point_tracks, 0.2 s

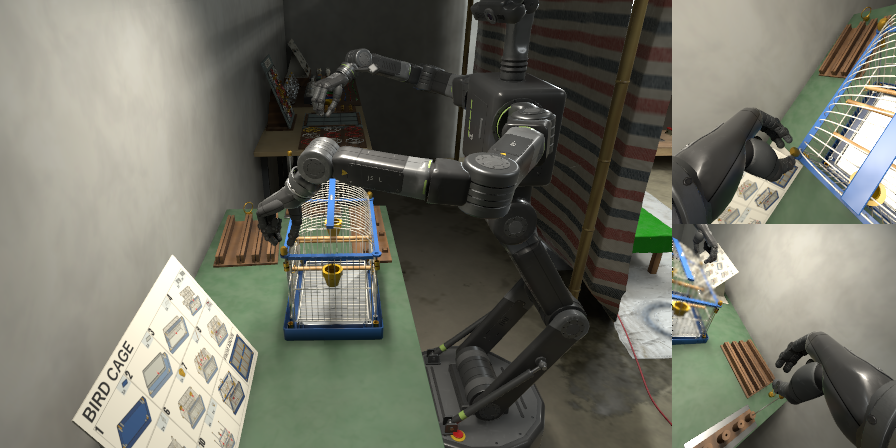R -38 -365 1595, -24 95 22, -73 -3 -69, 17, tips 15 31 124, 24 63 125, 7 63 125, -10 41 65, -21 39 60. L -113 33 1043, 2 90 44, 90 17 -40, 19, tips 15 -30 124, 24 -64 126, 6 -64 125, -10 -40 63, -22 -39 57. Base. Camera 752, -2 -90 -44
0: (332.2, 74.5, 1.569)
1: (327.5, 112.5, 1.608)
2: (319.1, 110.4, 1.583)
3: (0.015, 0.031, 0.124)
4: (0.024, 0.063, 0.125)
5: (0.007, 0.063, 0.125)
6: (-0.010, 0.041, 0.065)
7: (-0.021, 0.039, 0.060)
10: (278.2, 186.1, 0.990)
11: (290.2, 239.9, 1.035)
12: (274.7, 236.5, 1.051)
13: (0.015, -0.030, 0.124)
14: (0.024, -0.064, 0.126)
15: (0.006, -0.064, 0.125)
16: (-0.010, -0.040, 0.063)
17: (-0.022, -0.039, 0.057)
base: (0.000, 0.000, 0.000)

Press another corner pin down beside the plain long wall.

0: (332.2, 74.5, 1.570)
1: (327.5, 112.6, 1.608)
2: (319.1, 110.5, 1.583)
7: (-0.021, 0.039, 0.059)
10: (278.1, 186.0, 0.990)
11: (290.5, 239.9, 1.035)
12: (274.4, 236.4, 1.051)
13: (0.015, -0.029, 0.124)
14: (0.024, -0.064, 0.125)
16: (-0.010, -0.040, 0.065)
17: (-0.022, -0.039, 0.059)
